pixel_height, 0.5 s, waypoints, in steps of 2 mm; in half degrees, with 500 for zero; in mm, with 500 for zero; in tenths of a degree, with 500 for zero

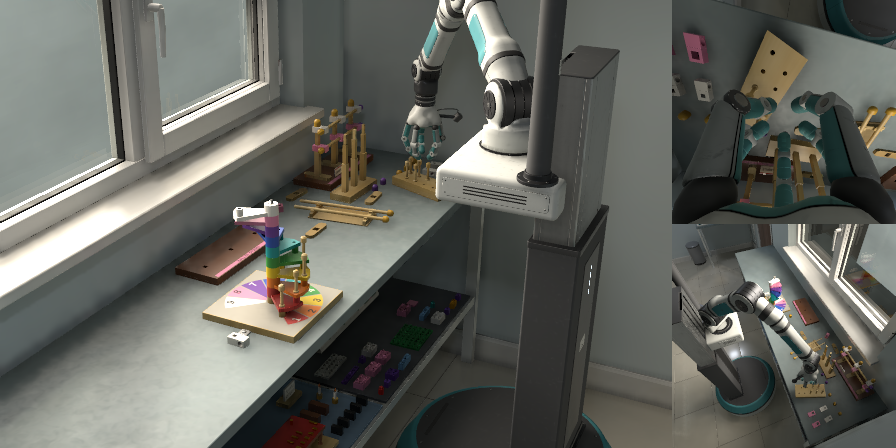R 261 999 2727, 0 100 -1, -93 -1 -36, 39, tips 0 -28 146, 26 -9 147, 16 22 146, -16 22 146, -26 -9 147. Base. Camera 1865, 0 41 91, 100 0 0

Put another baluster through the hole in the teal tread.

R428154420501498500500t500500500i500500500m499499500r499501500l499500500 B500500500
